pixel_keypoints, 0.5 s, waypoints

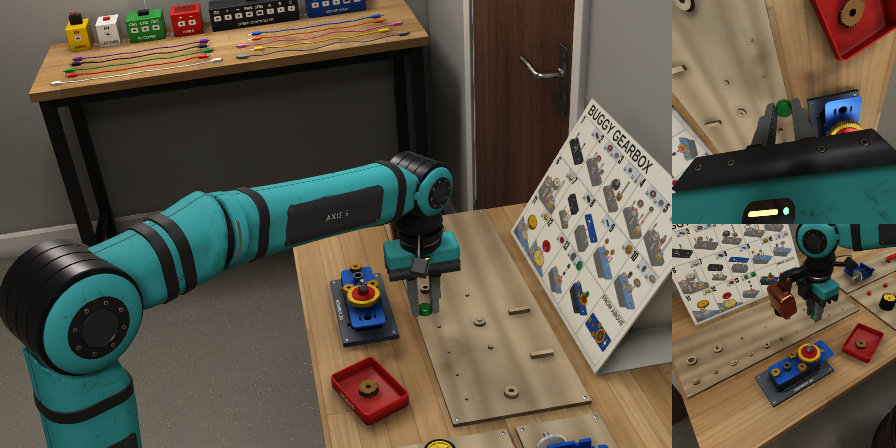R 142 131 1362, 10 85 52, -99 16 -6, 21. Camera 928, -10 -84 -53

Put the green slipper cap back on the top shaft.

R523475529535567527524569528
